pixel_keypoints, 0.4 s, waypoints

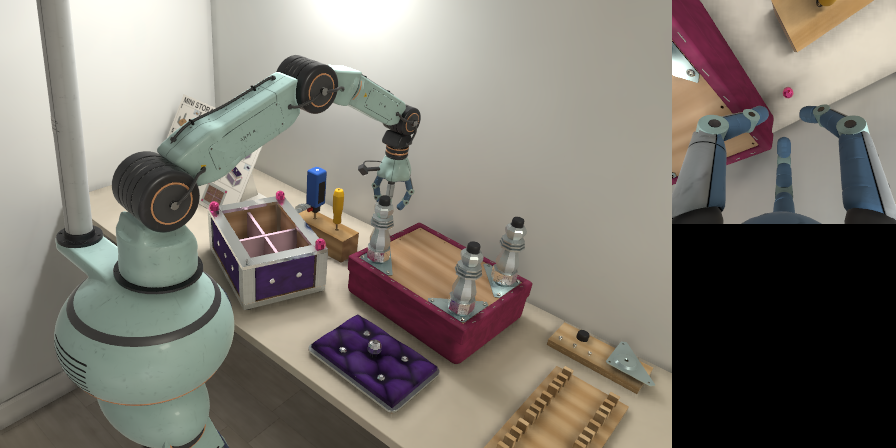R 148 -50 1559, -7 86 50, 23 -48 85, 42, tips 0 -29 147, 25 15 147, -25 15 147. Base. Camera 903, 6 -86 -51

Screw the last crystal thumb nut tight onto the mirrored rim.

R555465541548529538551511541t500500500i500500500m500500500 B500500500
